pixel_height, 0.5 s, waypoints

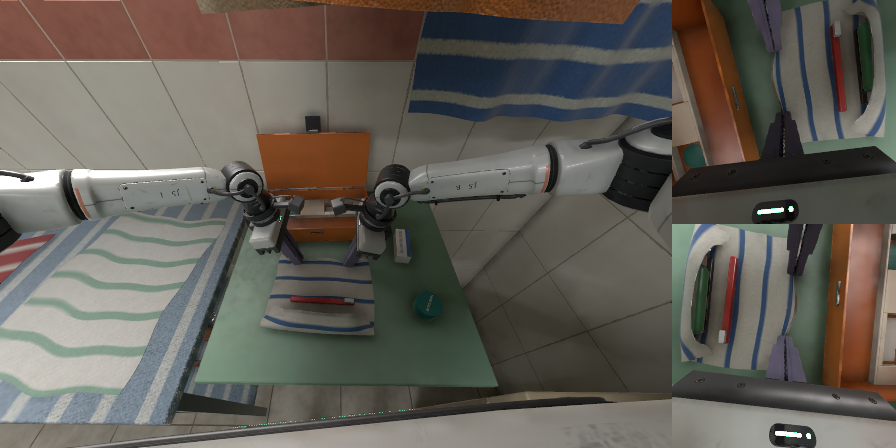R 35 502 313, -26 97 1, 5 0 100, 2. L -102 502 321, 26 96 -1, -5 0 -100, 3. Base. Head -4 49. Camera 518, 0 75 66, 100 0 0

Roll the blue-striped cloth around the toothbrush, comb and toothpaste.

R349259037502500500498 L295256036502500500497 B500500500
